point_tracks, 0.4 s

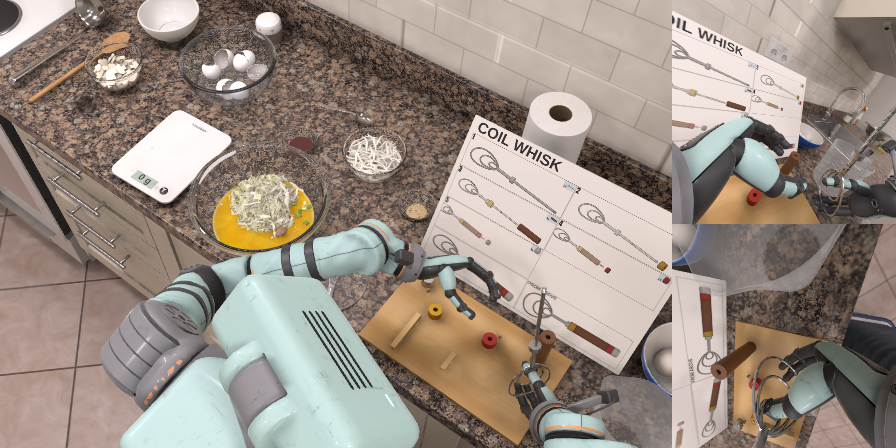R 302 247 1159, -21 -63 75, 12 74 66, 42, tips 14 13 105, 19 72 106, 4 64 107. L 232 125 1157, 58 79 -17, -77 48 -42, 42, tips 13 -12 105, 18 -67 105, 3 -67 106. Base. Camera 1197, -2 -58 -81
0: (557.8, 442.2, 1.069)
1: (525.6, 365.9, 1.139)
2: (523.7, 389.3, 1.179)
3: (0.014, 0.013, 0.105)
4: (0.019, 0.072, 0.106)
5: (0.004, 0.064, 0.107)
10: (434.8, 241.7, 1.177)
11: (467.1, 312.2, 1.144)
12: (493.9, 291.8, 1.170)
13: (0.013, -0.012, 0.105)
14: (0.018, -0.067, 0.105)
15: (0.003, -0.067, 0.106)
base: (0.000, 0.000, 0.000)

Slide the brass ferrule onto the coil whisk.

0: (557.1, 448.9, 1.080)
1: (522.7, 374.1, 1.145)
2: (519.8, 389.6, 1.178)
3: (0.015, 0.031, 0.103)
4: (0.018, 0.061, 0.106)
5: (0.004, 0.055, 0.105)
10: (418.7, 222.8, 1.176)
11: (439.3, 295.1, 1.189)
12: (465.2, 274.0, 1.213)
13: (0.012, -0.012, 0.105)
14: (0.017, -0.067, 0.105)
